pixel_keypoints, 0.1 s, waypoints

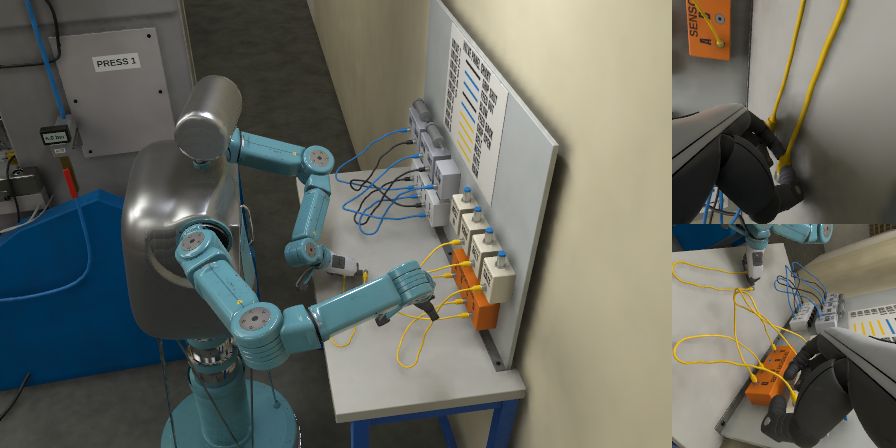R 205 177 1369, 51 64 58, -14 -60 79, 12, tips 17 28 106, 18 66 107, 6 43 74. L 27 142 1856, 7 26 96, -100 -3 8, 2, tips 18 -34 105, 19 -59 107, 6 -43 73. Base. Camera 1245, -2 -79 -61

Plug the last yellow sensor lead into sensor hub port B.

R570573500597630500593615500t500500500i500500500m499500500 L506560500505572500511572500t502484491i503515491m500500497 B500500500
